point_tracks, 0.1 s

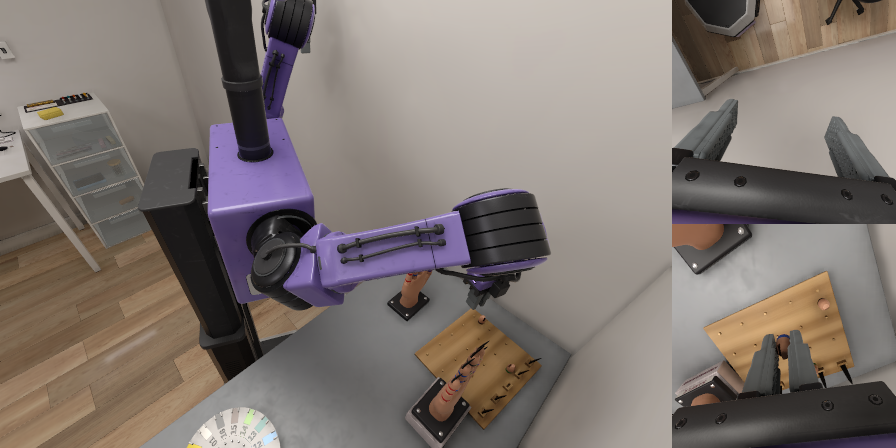R 357 197 792, 0 75 66, 93 -25 28, 15. L -105 -551 954, -1 75 66, -28 -64 72, 94. Base. Camera 816, 1 -75 -66
0: (490.7, 269.6, 0.712)
1: (469.4, 302.2, 0.787)
2: (480.4, 297.9, 0.797)
10: (298.1, -4.4, 0.875)
11: (297.3, 39.8, 0.995)
12: (304.7, 48.0, 0.913)
base: (0.000, 0.000, 0.000)

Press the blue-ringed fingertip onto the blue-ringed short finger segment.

0: (468.1, 241.2, 0.700)
1: (450.0, 274.9, 0.780)
2: (458.1, 275.4, 0.779)
10: (298.1, -4.5, 0.875)
11: (297.2, 39.8, 0.995)
12: (304.7, 48.0, 0.913)
